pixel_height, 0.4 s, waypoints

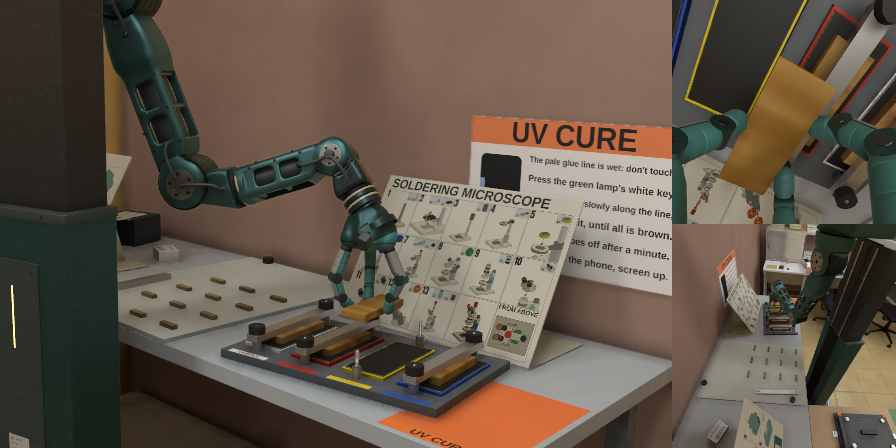R 60 372 1343, 0 100 1, -80 -1 59, 54, tips 0 -42 153, 27 15 152, -29 17 151. Base. Camera 467, 0 18 98, 100 -2 0

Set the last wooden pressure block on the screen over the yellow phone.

R383315089499500499485t500513497i497492498m501492499 B500500500
